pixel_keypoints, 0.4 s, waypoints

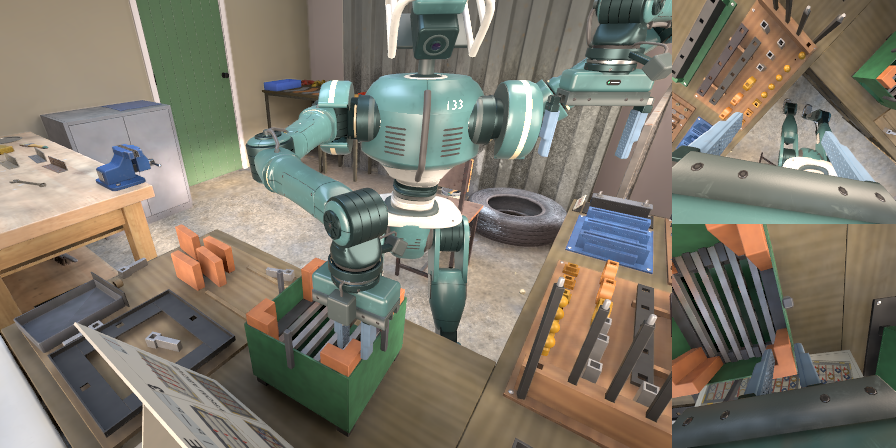R 28 175 523, 2 88 48, 84 24 -48, 28. L 410 -124 592, 2 88 48, -99 -5 14, 110. Base. Camera 574, -2 -88 -48

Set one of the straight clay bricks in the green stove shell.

R500517500486615500519632500 L769270500 B500500500
